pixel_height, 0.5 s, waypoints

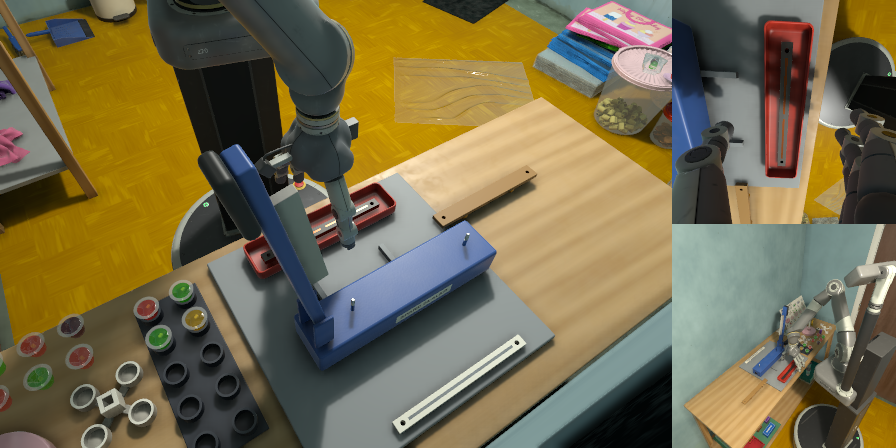R -24 587 490, 0 100 0, -53 0 85, 142, tips 0 -82 179, 30 95 176, 0 83 180, -30 95 176. Base. Camera 686, 0 80 60, 100 0 0

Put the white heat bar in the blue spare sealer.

R323195121500500500501t500500496i500485502m500497498r500486502 B500500500
